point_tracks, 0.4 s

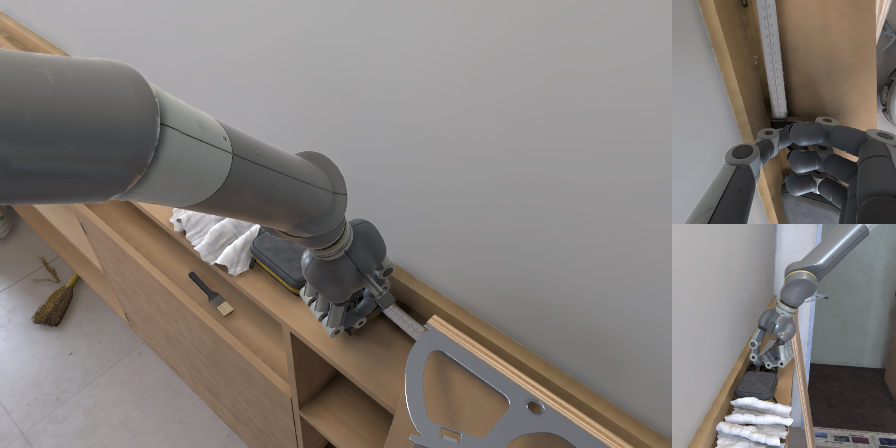R 51 103 801, 33 48 81, -78 63 -6, 0, tips 0 1 176, 30 14 132, 0 15 132, -30 14 132. Camera 683, 0 -70 -71
0: (344.0, 257.7, 0.703)
1: (374.4, 287.4, 0.802)
2: (364.1, 295.9, 0.801)
3: (0.000, 0.001, 0.176)
4: (0.030, 0.014, 0.132)
5: (0.000, 0.015, 0.132)
6: (-0.030, 0.014, 0.132)

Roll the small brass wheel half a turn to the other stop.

0: (335.0, 262.0, 0.729)
1: (369.6, 295.6, 0.820)
2: (359.8, 304.2, 0.819)
3: (0.000, 0.000, 0.176)
